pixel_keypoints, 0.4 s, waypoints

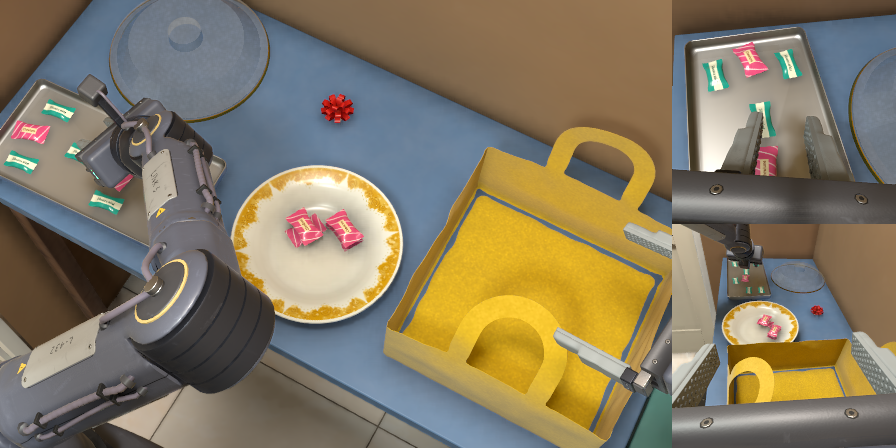R 246 58 892, -71 -39 59, 58 -79 18, 110. L -298 -111 1225, -54 -15 82, 67 -66 33, 34. Camera 1124, 0 -42 -91

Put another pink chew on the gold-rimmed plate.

R874683500 L263315528220319514205371511
